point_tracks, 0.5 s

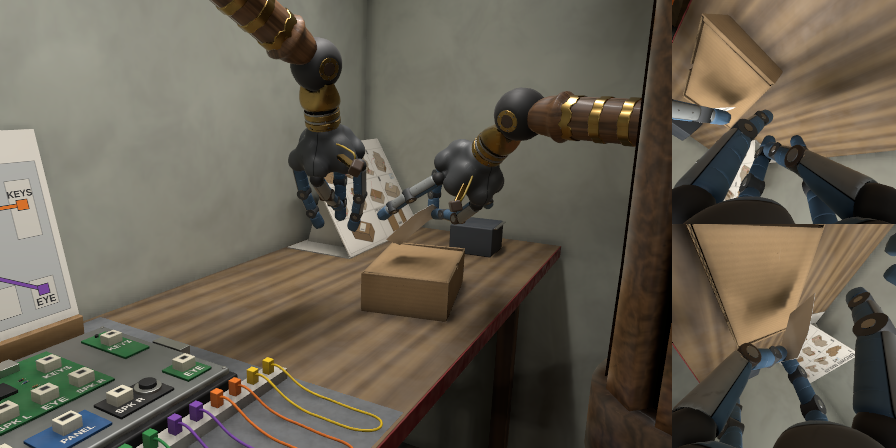R 196 -30 1128, -33 50 80, -28 -86 42, 0, tips 0 -8 177, 117 0 177, 1 7 178, -127 0 173. L -3 -12 1056, 10 85 52, -31 53 -79, 0, tips 0 -27 161, 32 -5 189, -1 -35 190, -32 -3 189. Base. Camera 401, 1 -98 -22
0: (466.8, 172.7, 1.032)
1: (437.1, 212.2, 1.124)
2: (433.5, 203.5, 1.132)
3: (0.000, -0.008, 0.177)
4: (0.117, 0.000, 0.177)
5: (0.001, 0.007, 0.178)
6: (-0.127, 0.000, 0.173)
10: (326.2, 156.9, 0.993)
11: (331.4, 219.3, 1.048)
12: (334.9, 213.7, 1.064)
13: (0.000, -0.027, 0.161)
14: (0.032, -0.005, 0.189)
15: (-0.001, -0.035, 0.190)
16: (-0.032, -0.003, 0.189)
base: (0.000, 0.000, 0.000)

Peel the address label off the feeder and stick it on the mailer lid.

0: (462.9, 190.0, 1.053)
1: (434.0, 227.4, 1.145)
2: (430.4, 218.7, 1.153)
3: (0.001, 0.008, 0.167)
4: (0.117, 0.000, 0.176)
5: (-0.001, -0.016, 0.161)
6: (-0.129, 0.000, 0.171)
10: (326.0, 157.0, 0.993)
11: (331.3, 219.4, 1.048)
12: (334.7, 213.7, 1.064)
13: (0.000, -0.028, 0.160)
15: (-0.001, -0.033, 0.189)
